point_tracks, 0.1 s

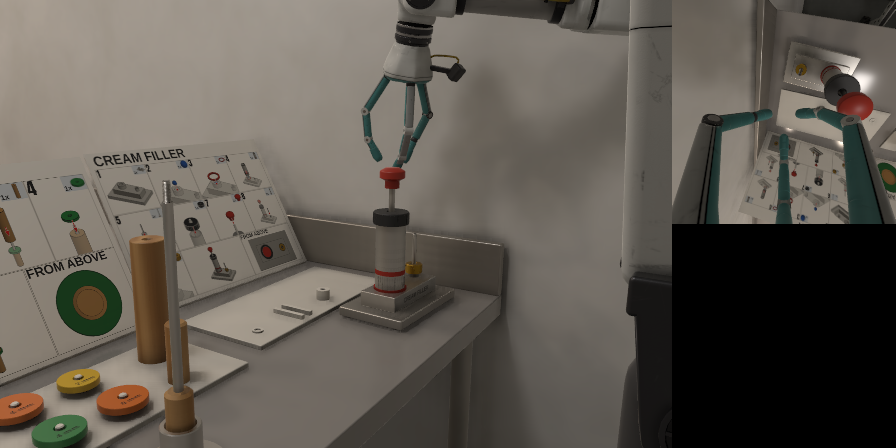R 103 -116 1071, -11 88 45, -80 20 -57, 41, tips 0 -27 199, 24 13 199, -23 13 199. Base. Camera 371, 0 -98 -22
0: (403.2, 91.8, 1.016)
1: (405.2, 155.7, 1.088)
2: (379.6, 160.4, 1.053)
3: (0.000, -0.027, 0.199)
4: (0.024, 0.013, 0.199)
5: (-0.023, 0.013, 0.199)
base: (0.000, 0.000, 0.000)

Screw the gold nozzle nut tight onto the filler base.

0: (386.4, 100.3, 1.029)
1: (384.7, 158.4, 1.113)
2: (358.8, 163.7, 1.079)
5: (-0.023, 0.014, 0.199)
